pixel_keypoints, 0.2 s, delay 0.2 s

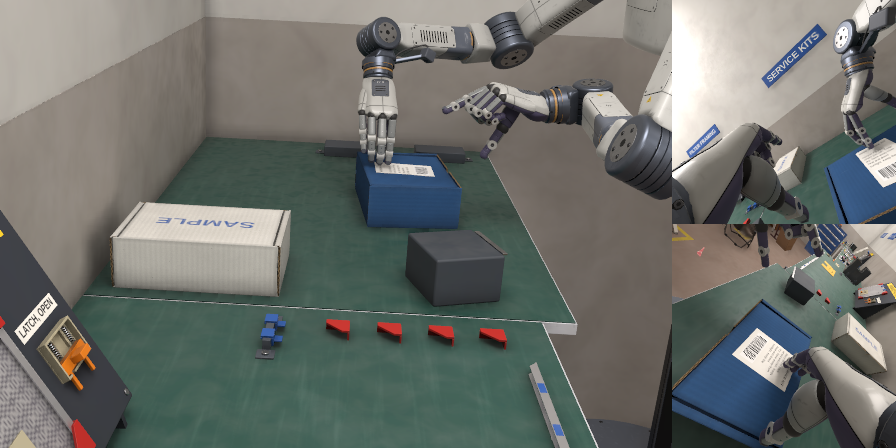R 95 -153 1702, -4 89 46, 3 46 -89, 93, tips 14 -7 124, 20 100 126, 4 101 125, -13 101 122, -28 101 104. L 234 -167 1502, -75 64 17, 66 69 30, 65, tips 15 8 124, 15 -101 125, 6 -44 74, -10 -40 66, -22 -39 59. Camera 520, 5 -94 -33

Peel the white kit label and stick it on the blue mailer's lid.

R551307502544376503548409500t500500500i500500500m500500500r500500500 L682292500644383500616334501t500500500i500501500m500500500r500499499l500500500
